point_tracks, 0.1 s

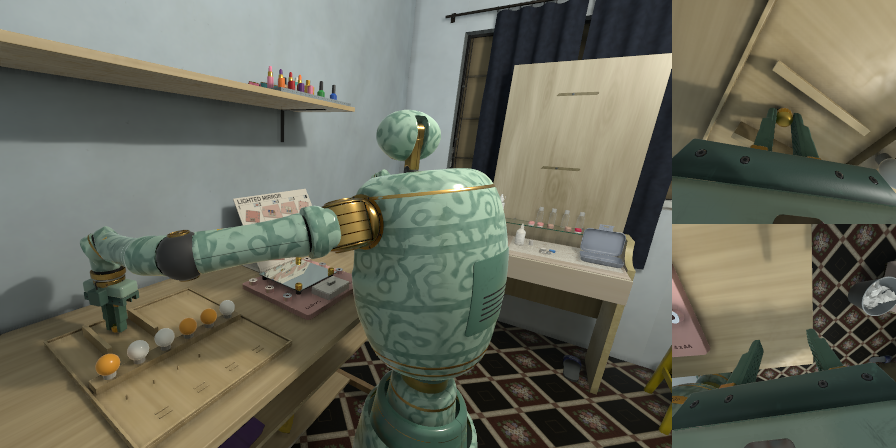R 176 27 1316, -5 96 26, 47 -21 86, 62. L -547 252 780, -5 97 26, 98 10 -19, 22. Base. Camera 500, 5 -97 -26
0: (379.2, 201.4, 1.284)
1: (373.2, 231.6, 1.281)
2: (380.2, 227.2, 1.351)
10: (108.9, 280.0, 0.749)
11: (122.6, 325.5, 0.776)
12: (108.6, 322.8, 0.784)
base: (0.000, 0.000, 0.000)

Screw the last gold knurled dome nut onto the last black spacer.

0: (379.3, 201.3, 1.284)
1: (373.3, 231.6, 1.281)
2: (380.3, 227.2, 1.351)
10: (112.2, 264.9, 0.748)
11: (124.7, 310.8, 0.775)
12: (112.8, 308.7, 0.782)
